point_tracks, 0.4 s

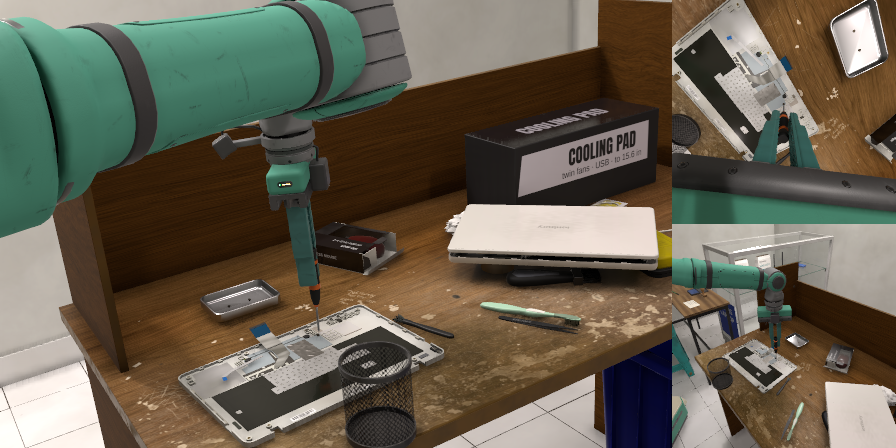R -37 67 1146, 13 93 36, 10 -37 92, 14. Camera 1323, -9 -93 -36
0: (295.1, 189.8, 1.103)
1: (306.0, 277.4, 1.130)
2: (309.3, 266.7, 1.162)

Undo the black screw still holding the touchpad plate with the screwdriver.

0: (298.6, 188.3, 1.110)
1: (301.4, 273.9, 1.144)
2: (317.5, 268.6, 1.155)
